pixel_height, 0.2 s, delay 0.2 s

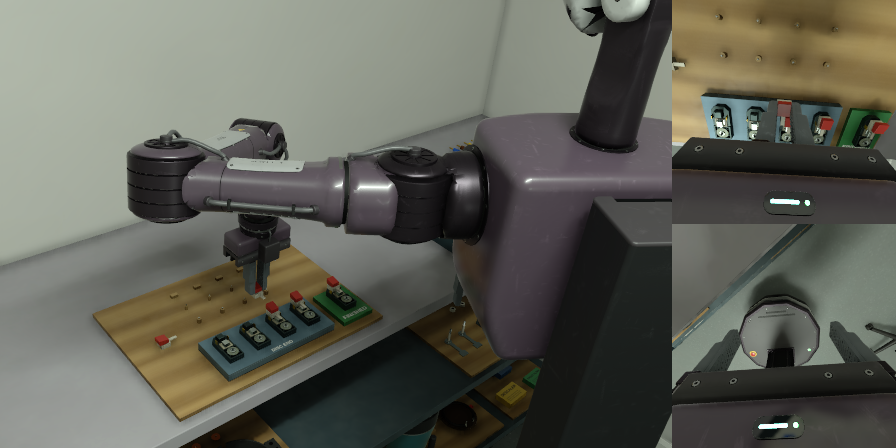R 366 846 1119, 0 100 0, 99 0 15, 110. L -77 801 1052, 0 100 0, 76 0 65, 15. Base. Camera 888, 4 53 85, 100 -8 0

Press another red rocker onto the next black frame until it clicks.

R486296041500500500500 L246307076499500500494 B500500500
